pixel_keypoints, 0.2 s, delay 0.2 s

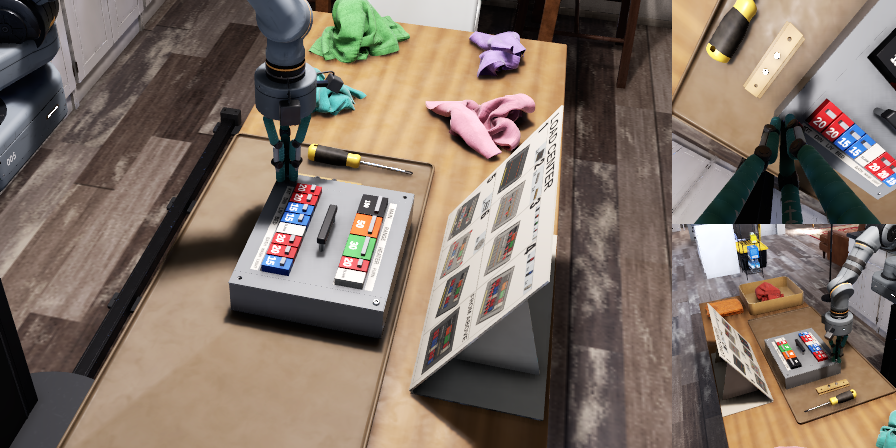R -86 -91 1517, -3 76 65, 93 25 -26, 10. Base. Camera 1837, 3 -76 -65

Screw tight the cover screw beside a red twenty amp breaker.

R448334500448414503451426496
